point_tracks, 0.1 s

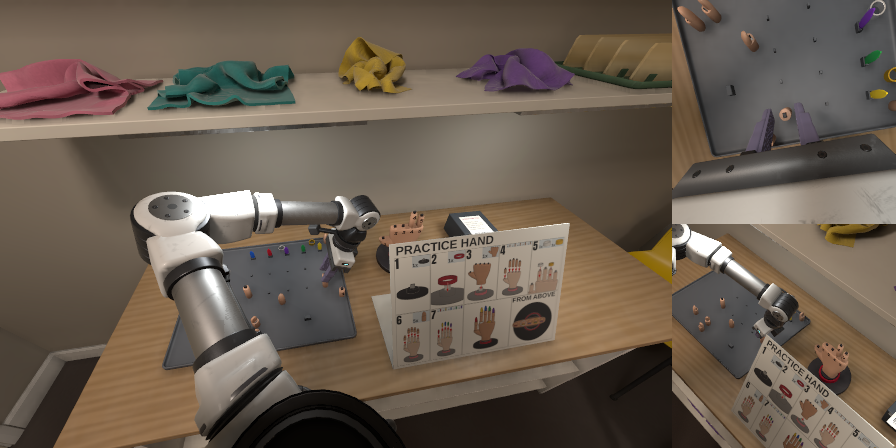R -31 136 683, -41 72 56, -16 -66 74, 30. Base. Camera 628, 0 -74 -67
0: (342.4, 242.5, 0.616)
1: (325.3, 278.8, 0.664)
2: (323.0, 264.6, 0.701)
base: (0.000, 0.000, 0.000)

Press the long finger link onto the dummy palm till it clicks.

0: (342.2, 247.1, 0.627)
1: (325.5, 282.4, 0.676)
2: (323.2, 268.2, 0.712)
